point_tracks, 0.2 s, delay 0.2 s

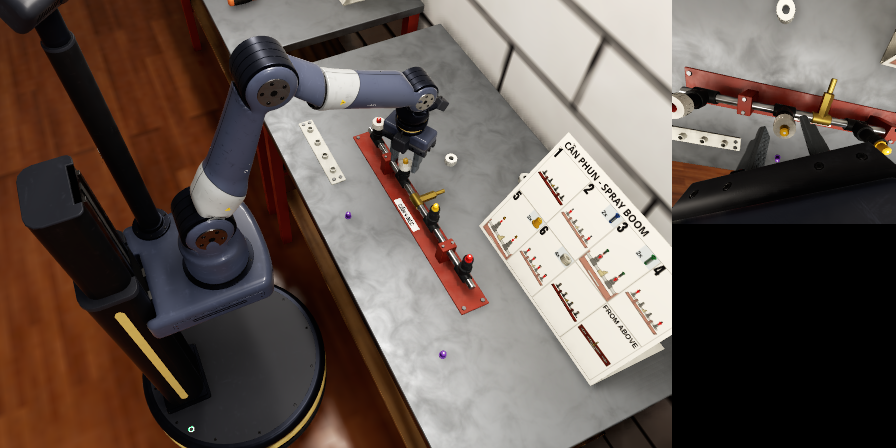R 160 -145 1297, 0 54 84, 80 50 -33, 46. Base. Camera 1130, 0 -54 -84
0: (409.6, 124.7, 1.196)
1: (392.2, 153.9, 1.308)
2: (416.0, 167.1, 1.286)
base: (0.000, 0.000, 0.000)

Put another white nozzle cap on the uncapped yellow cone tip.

0: (415.4, 112.9, 1.178)
1: (396.1, 145.0, 1.287)
2: (422.4, 155.4, 1.270)
